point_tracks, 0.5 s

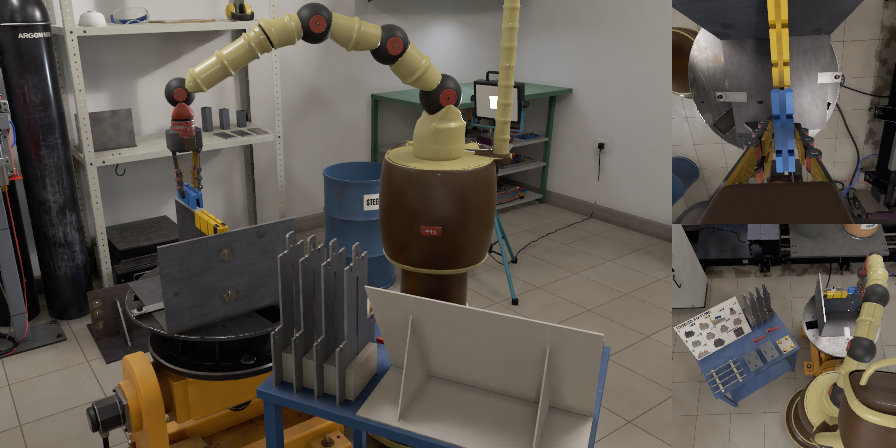R -423 -98 1797, 1 94 34, -84 19 -51, 28. Base. Camera 1439, -1 -94 -34
0: (184.4, 148.3, 1.756)
1: (196.2, 187.7, 1.810)
2: (180.1, 190.5, 1.785)
base: (0.000, 0.000, 0.000)

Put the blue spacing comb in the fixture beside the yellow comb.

0: (185.3, 152.2, 1.760)
1: (192.5, 192.3, 1.806)
2: (185.8, 193.4, 1.796)
